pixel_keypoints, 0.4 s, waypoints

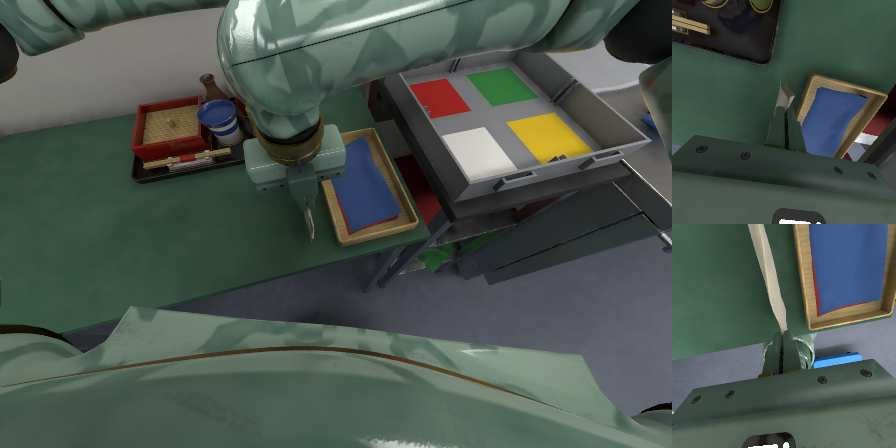R -48 -37 360, -1 44 90, 96 -23 12, 2. L -98 -204 441, 0 45 89, 96 -25 12, 2. Base. Head 6 64. Camera 439, 0 -44 -90

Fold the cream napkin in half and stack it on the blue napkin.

R486373533484459524495455522 L456238522470339517463341518 B500500500 E500499
